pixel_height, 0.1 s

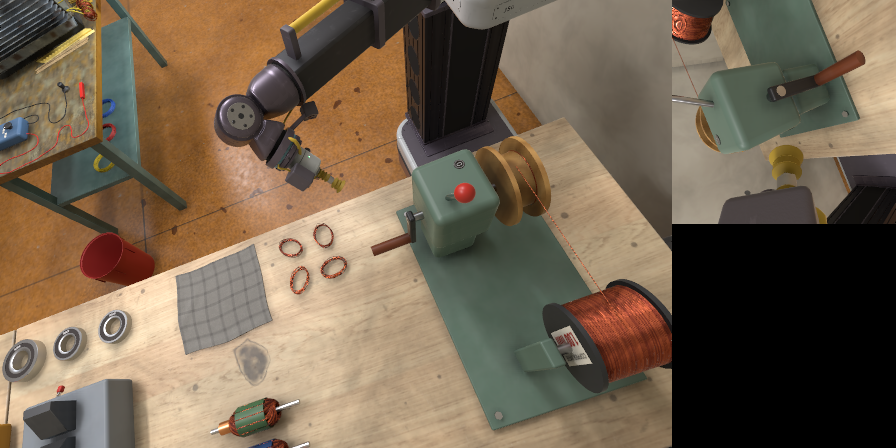R -106 528 306, 69 66 -30, -70 71 -4, 40. Camera 793, -20 89 40, 98 21 0

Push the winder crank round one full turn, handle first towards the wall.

R341187254499512498500
